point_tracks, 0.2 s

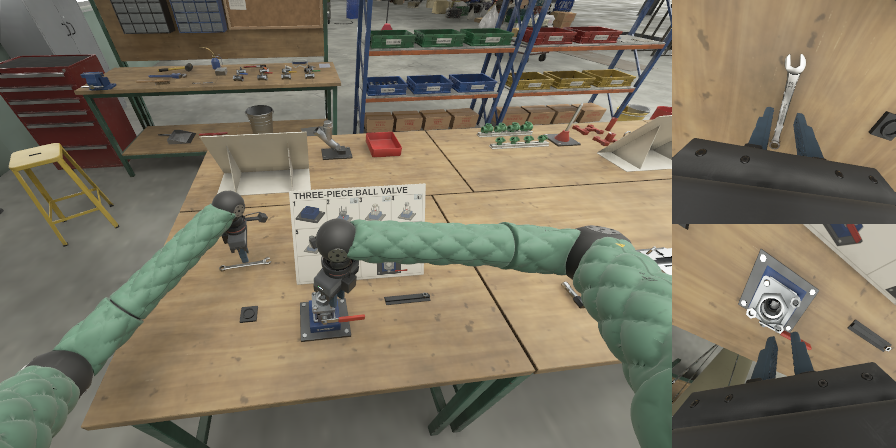R 2 187 711, -1 74 67, 63 -52 57, 20. L -303 103 942, 0 74 67, 23 66 -72, 30. Base. Head 0 42. Camera 765, 0 -74 -68
0: (336.1, 266.9, 0.631)
1: (330.7, 302.5, 0.700)
2: (340.7, 291.9, 0.723)
10: (235.2, 227.7, 0.861)
11: (243.9, 259.5, 0.924)
12: (244.0, 248.5, 0.959)
base: (0.000, 0.000, 0.000)
head: (-0.001, 0.734)

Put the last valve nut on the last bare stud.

0: (347.8, 260.5, 0.631)
1: (339.7, 297.5, 0.699)
2: (352.4, 285.7, 0.724)
10: (235.3, 227.7, 0.861)
11: (243.9, 259.4, 0.924)
12: (244.0, 248.5, 0.959)
head: (-0.001, 0.732)
